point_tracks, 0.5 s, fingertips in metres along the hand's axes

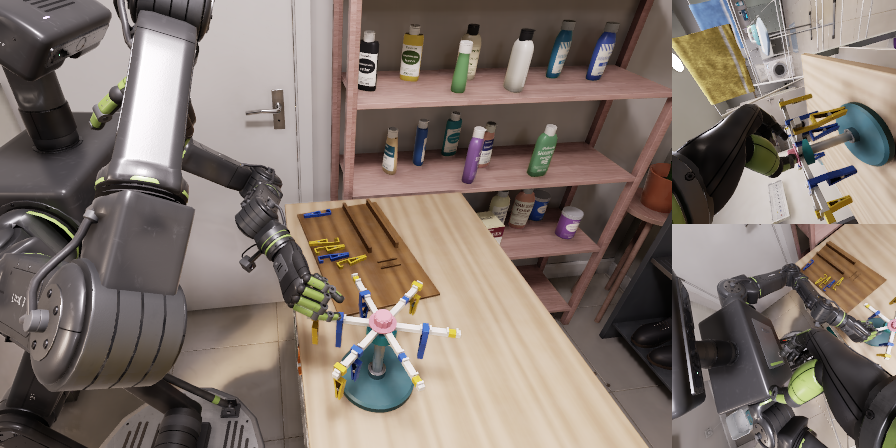R -280 -124 557, -84 45 32, 39 9 91, 49, tips 15 15 124, 21 79 125, 4 79 125, -12 80 122, -27 82 110. L -1 148 770, 87 46 19, 13 -58 81, 14, tips 15 -26 125, 15 -67 125, 6 -43 72, -10 -41 64, -22 -39 59. Base. Camera 759, 2 -81 -59
0: (187.7, 76.7, 0.519)
1: (97.1, 119.7, 0.525)
2: (142.4, 135.3, 0.589)
3 thumb: (0.015, 0.015, 0.124)
4 index: (0.021, 0.079, 0.125)
5 middle: (0.004, 0.079, 0.125)
6 ring: (-0.012, 0.080, 0.122)
7 little: (-0.027, 0.082, 0.110)
10: (274.8, 276.4, 0.748)
11: (335.5, 298.5, 0.784)
12: (333.1, 312.0, 0.757)
13 thumb: (0.015, -0.026, 0.125)
14 index: (0.015, -0.067, 0.125)
15 middle: (0.006, -0.043, 0.072)
16 ring: (-0.010, -0.041, 0.064)
17 little: (-0.022, -0.039, 0.059)
base: (0.000, 0.000, 0.000)

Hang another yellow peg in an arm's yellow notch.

0: (187.9, 76.2, 0.520)
1: (97.3, 119.1, 0.526)
2: (142.8, 134.8, 0.590)
4 index: (0.021, 0.080, 0.125)
6 ring: (-0.012, 0.079, 0.122)
10: (284.8, 244.6, 0.821)
11: (335.1, 268.0, 0.874)
12: (334.2, 279.5, 0.847)
13 thumb: (0.015, -0.027, 0.124)
15 middle: (0.006, -0.044, 0.074)
16 ring: (-0.010, -0.040, 0.066)
17 little: (-0.022, -0.040, 0.059)
